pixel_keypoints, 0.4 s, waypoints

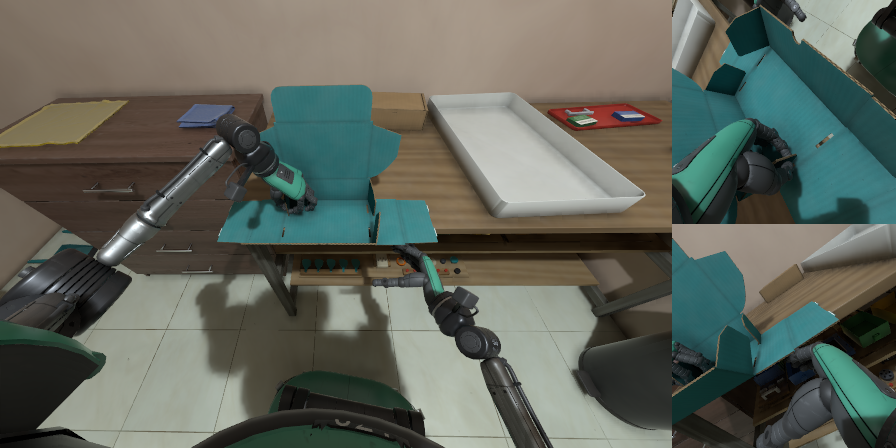R 120 90 528, -83 -13 54, 46 -70 55, 96, tips 15 -12 123, 21 106 124, 4 106 125, -13 107 122, -28 104 102. L -130 -43 572, -31 41 86, -95 -19 -25, 22, tips 17 -47 121, 22 -63 123, 5 -104 122, -13 -108 121, -25 -86 109. Base. Head 9 43. Camera 1267, -2 -63 -78

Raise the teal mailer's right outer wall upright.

R614549417547573417559509427t500500501i500500500m500500500r500499500 L457440529442477521453481516t501491495i500505499m500494502r500501500l500500500 B500500500
